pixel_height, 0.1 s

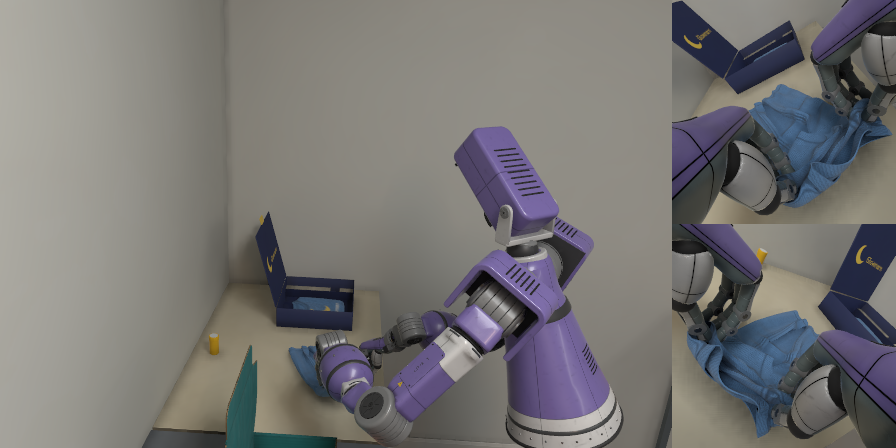R 129 938 1434, -9 100 -1, -68 -6 73, 1, tips 16 42 122, 21 57 125, 4 58 125, -13 54 121. L 25 936 1383, 6 100 7, 20 6 -98, 0, tips 16 -43 122, 21 -58 125, 4 -57 124, -12 -54 122. Base. Camera 1008, 1 32 95, 100 -4 0

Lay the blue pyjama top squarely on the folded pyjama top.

R367372072500500500499t500507497i500495498m500498499r500501500 L330380074t500494498i500506498m500502499r500500500 B500500500
